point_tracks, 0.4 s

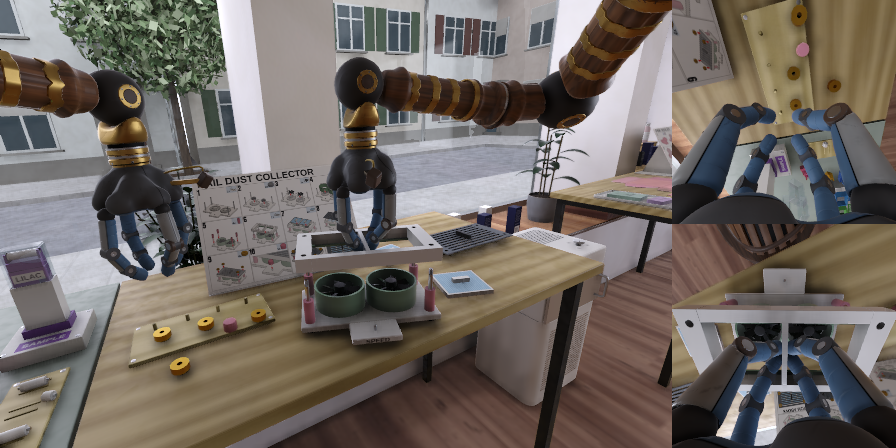R 55 35 620, 6 95 31, -77 -15 62, 9, tips 0 -14 178, 15 1 178, 1 15 178, -13 -1 178. L -327 73 582, 6 95 31, 86 11 -50, 40, tips 0 30 179, 30 0 179, 0 -30 179, -30 0 179. Base. Camera 378, -6 -95 -31
0: (361.1, 179.8, 0.583)
1: (369.5, 242.3, 0.611)
2: (357.2, 239.5, 0.629)
3: (0.000, -0.014, 0.178)
4: (0.015, 0.001, 0.178)
5: (0.001, 0.015, 0.178)
6: (-0.013, -0.001, 0.178)
10: (139.7, 199.0, 0.545)
11: (166.0, 265.6, 0.568)
12: (146.9, 260.1, 0.597)
13: (0.000, 0.030, 0.179)
14: (0.030, 0.000, 0.179)
15: (0.000, -0.030, 0.179)
16: (-0.030, 0.000, 0.179)
base: (0.000, 0.000, 0.000)

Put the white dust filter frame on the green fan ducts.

0: (361.7, 185.7, 0.584)
1: (368.1, 247.4, 0.615)
2: (359.7, 245.4, 0.627)
3: (0.002, -0.003, 0.171)
4: (-0.002, -0.009, 0.168)
5: (-0.007, 0.002, 0.170)
6: (0.000, 0.009, 0.170)
10: (139.5, 199.0, 0.545)
11: (165.8, 265.6, 0.567)
12: (146.7, 260.1, 0.597)
